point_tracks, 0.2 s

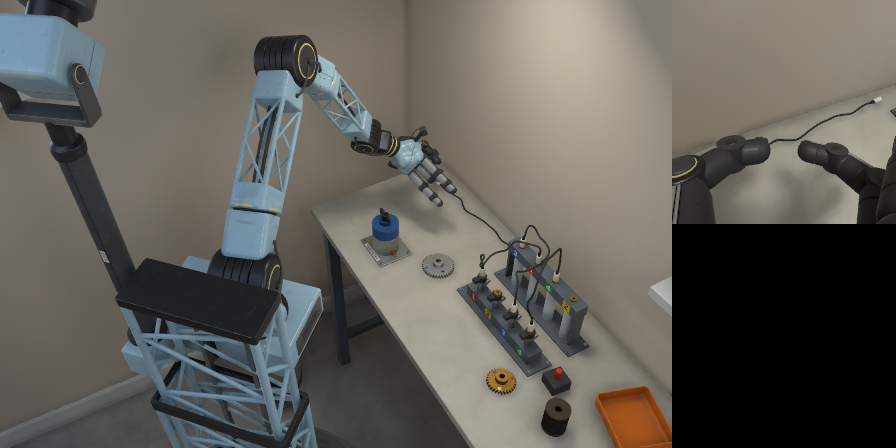R 316 -171 2079, 83 29 47, 10 76 -64, 27, tips 0 -26 158, 30 123 159, 0 24 160, -30 125 157. Base. Camera 1523, -7 -71 -70
0: (408.3, 153.4, 2.022)
1: (437.8, 161.2, 2.094)
2: (440.9, 172.1, 2.064)
3: (0.000, -0.026, 0.158)
4: (0.030, 0.123, 0.159)
5: (0.000, 0.024, 0.160)
6: (-0.030, 0.125, 0.157)
base: (0.000, 0.000, 0.000)

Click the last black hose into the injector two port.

0: (406.3, 142.5, 2.064)
1: (432.9, 149.2, 2.144)
2: (436.7, 160.1, 2.116)
4: (0.030, 0.125, 0.157)
